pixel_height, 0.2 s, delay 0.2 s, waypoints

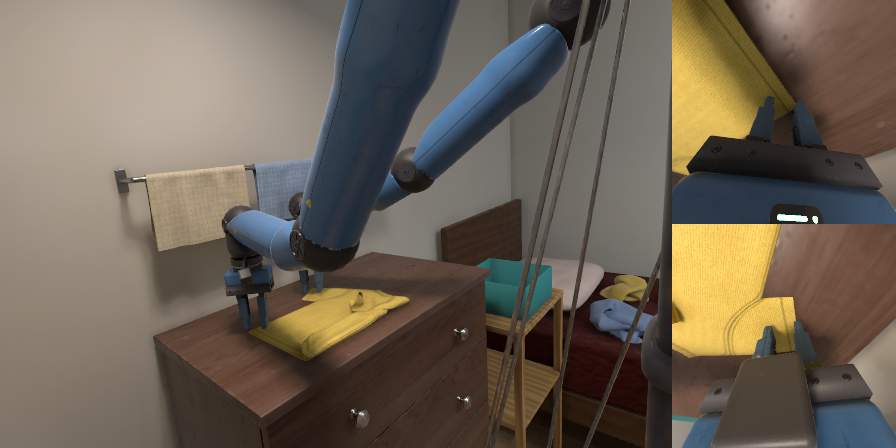R -98 345 979, 1 100 -1, -97 1 22, 28. L -212 343 781, 0 100 -1, -100 0 0, 29. Base. Camera 558, -2 18 98, 100 10 0

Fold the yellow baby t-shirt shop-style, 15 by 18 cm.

R312289206500500500500 L255324207501500500500 B500500500
